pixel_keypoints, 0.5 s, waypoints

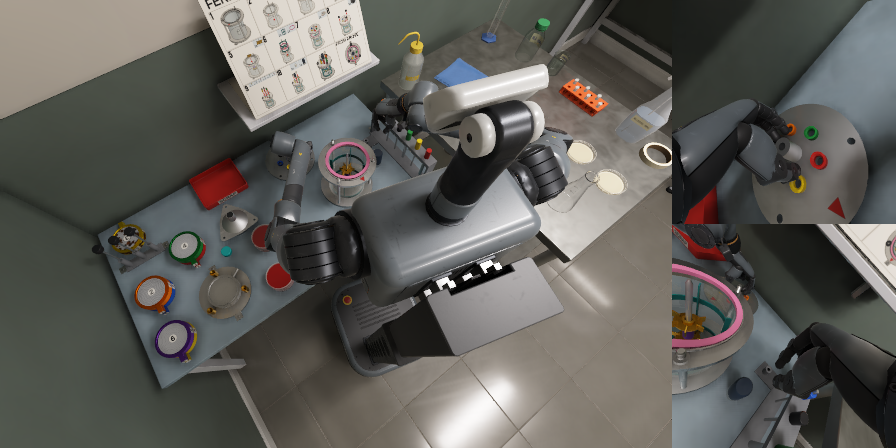R 163 -337 1089, 2 39 92, -77 -58 26, 1, tips 17 34 124, 25 59 125, 6 44 75, -13 40 66. L -188 -277 1230, 2 41 91, 31 86 -39, 48, tips 17 -14 123, 26 -79 124, 6 -79 125, -13 -40 67. Base. Camera 1043, -2 -40 -92

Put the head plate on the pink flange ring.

R550318500549359499542352502t500499500i500500500m500500500r500500500 L447364501454403503451387498t500493500i500508500m500510500r500500499 B500500500
